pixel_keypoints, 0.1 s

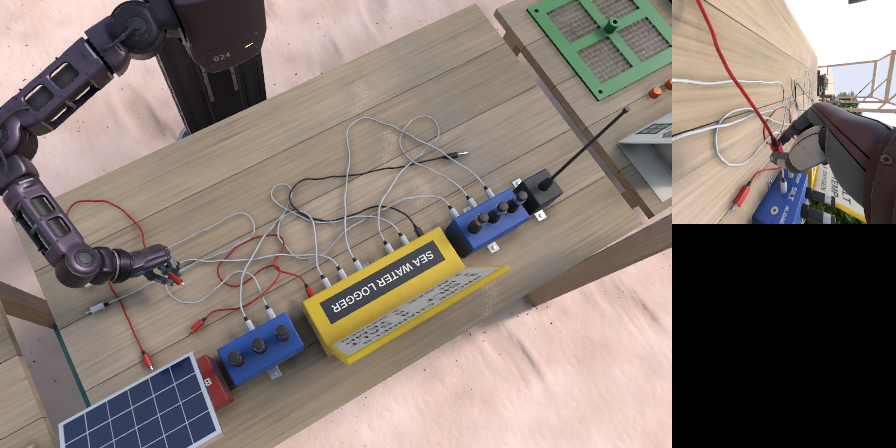R -335 108 1156, 44 61 66, 59 -75 30, 3, tips 13 27 104, 14 48 106, 6 38 53, -8 35 47, -18 35 42. Base. Camera 1231, 6 -31 -95

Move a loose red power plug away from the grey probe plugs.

R300490517340540520345530518t504524490i504476489m500500500r500501499l501499501 B500500500
